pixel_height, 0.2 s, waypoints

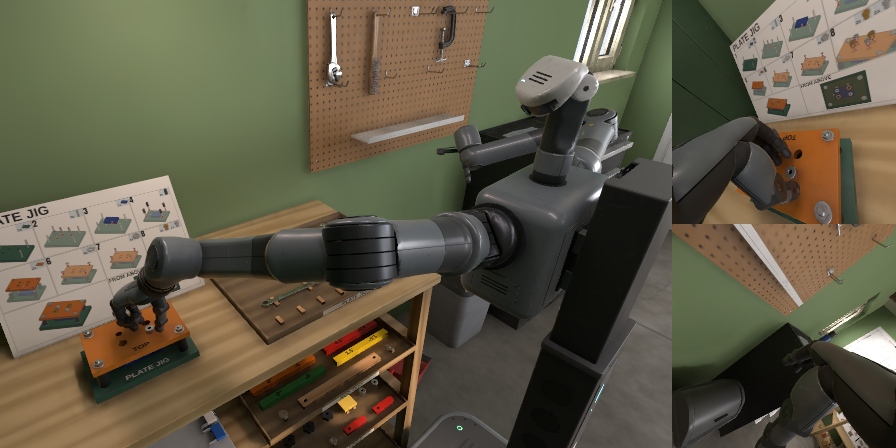R 484 546 1393, 30 93 20, 27 -29 92, 96, tips 17 -13 122, 29 106 123, 6 107 125, -18 107 121. L -375 592 638, -1 100 3, 97 2 -22, 33, tips 17 -22 123, 26 -71 125, 6 -71 125, -13 -40 66. Base. Camera 687, 1 49 87, 100 -1 0

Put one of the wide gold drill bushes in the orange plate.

R468168140t500500500i500500500m500500500r500500500 L155309113500500500501t500500500i500499500m500499500r500500500 B500500500
